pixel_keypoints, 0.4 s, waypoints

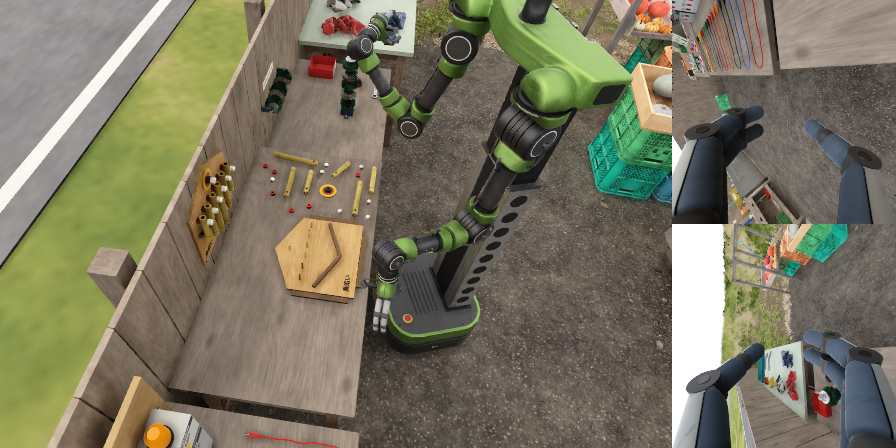R 236 -759 1675, 65 -28 71, -6 91 41, 43, tips 0 -31 146, 12 30 147, -12 30 147. L 139 306 1317, -13 99 9, 26 -6 96, 44, tips 0 31 146, 12 -30 147, -12 -30 147. Base. Camera 2225, 4 -61 -79

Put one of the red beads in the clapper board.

R548249583553225579558239575t500513497i500490498m500490498 L528560557528600577533612596t500487497i500510498m500510498 B500500500
